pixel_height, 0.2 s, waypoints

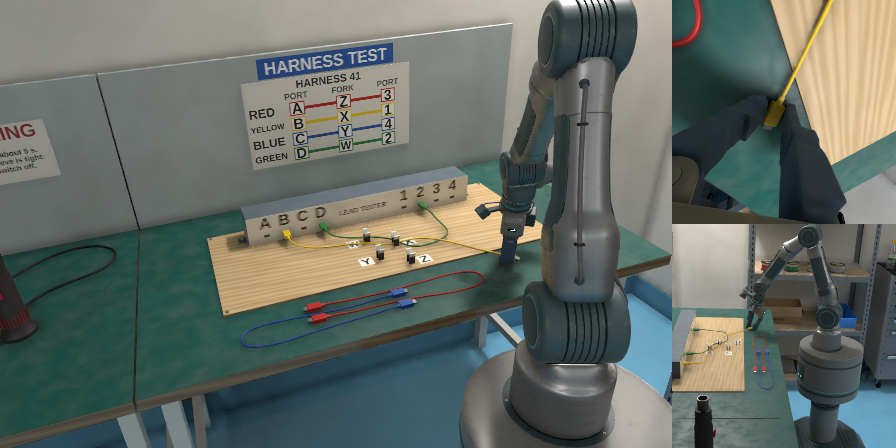R 368 661 1055, 5 96 26, 34 -27 90, 22. Base. Camera 679, -3 47 88, 100 7 0

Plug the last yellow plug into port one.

R507249016500509501500 B500500500
